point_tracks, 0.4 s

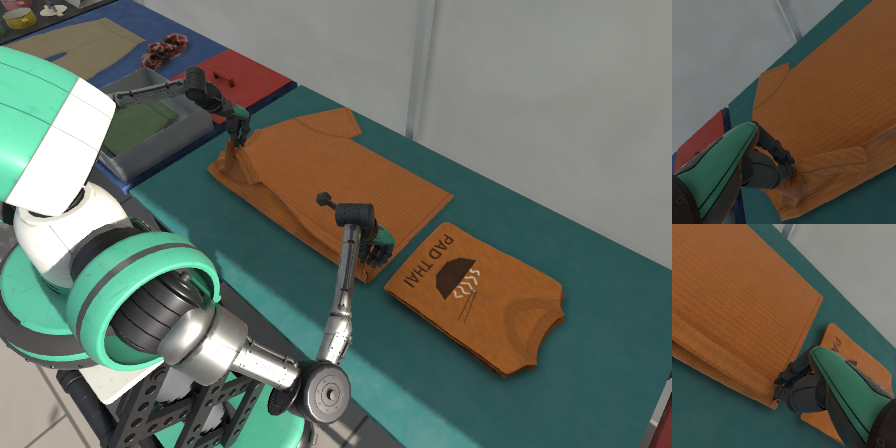R 71 84 1011, -13 77 62, 66 -40 63, 0, tips 16 43 124, 22 55 127, 5 50 125, -12 47 122, -28 49 109. L -279 -236 1188, -9 74 67, -67 45 -59, 0, tips 15 -41 125, 22 -51 126, 8 -51 125, -12 -47 122, -28 -49 109. Base. Camera 902, -5 -63 -77
0: (373.1, 219.2, 0.936)
1: (361.5, 259.1, 1.004)
2: (366.5, 255.4, 1.017)
3: (0.016, 0.043, 0.124)
4: (0.022, 0.055, 0.127)
5: (0.005, 0.050, 0.125)
6: (-0.012, 0.047, 0.122)
7: (-0.028, 0.049, 0.109)
10: (235.3, 102.0, 1.108)
11: (235.3, 142.1, 1.182)
12: (240.9, 139.7, 1.194)
13: (0.015, -0.041, 0.125)
14: (0.022, -0.051, 0.126)
15: (0.008, -0.051, 0.125)
16: (-0.012, -0.047, 0.122)
17: (-0.028, -0.049, 0.109)
base: (0.000, 0.000, 0.000)

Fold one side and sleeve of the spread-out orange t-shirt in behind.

0: (378.6, 216.4, 0.953)
1: (364.5, 257.2, 1.015)
2: (369.4, 254.0, 1.028)
3: (0.021, 0.084, 0.098)
4: (0.019, 0.026, 0.112)
5: (0.005, 0.038, 0.118)
10: (251.8, 102.2, 1.153)
11: (247.8, 141.7, 1.219)
12: (253.1, 140.0, 1.232)
13: (0.022, -0.085, 0.098)
14: (0.018, -0.024, 0.112)
15: (0.005, -0.039, 0.118)
16: (-0.012, -0.048, 0.122)
17: (-0.028, -0.050, 0.109)
